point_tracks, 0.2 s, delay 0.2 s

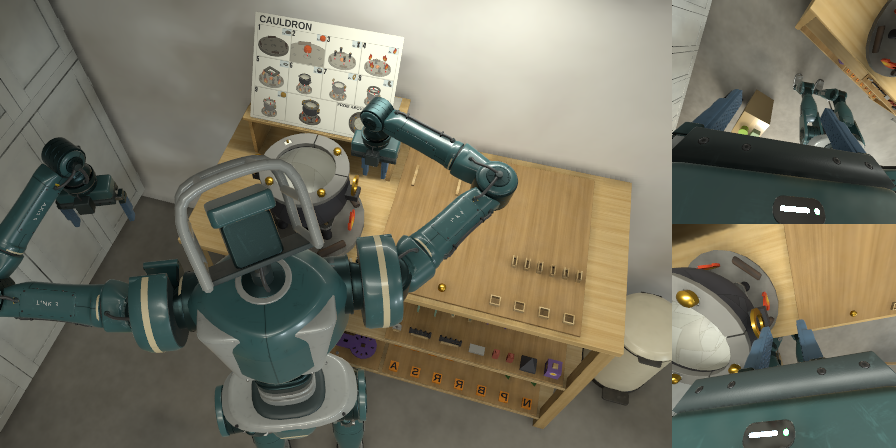R 98 -132 1496, 3 54 84, 96 22 -17, 35. L -514 -14 1308, 4 55 84, 99 -11 3, 110. Base. Camera 1469, -4 -55 -84
0: (375.1, 139.4, 1.395)
1: (363.2, 168.4, 1.501)
2: (384.3, 172.9, 1.491)
10: (81.1, 184.0, 1.207)
11: (132.1, 213.6, 1.309)
12: (73.0, 219.9, 1.306)
base: (0.000, 0.000, 0.000)

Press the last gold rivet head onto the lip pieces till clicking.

0: (400.4, 173.0, 1.405)
1: (386.9, 199.7, 1.511)
2: (408.0, 204.5, 1.501)
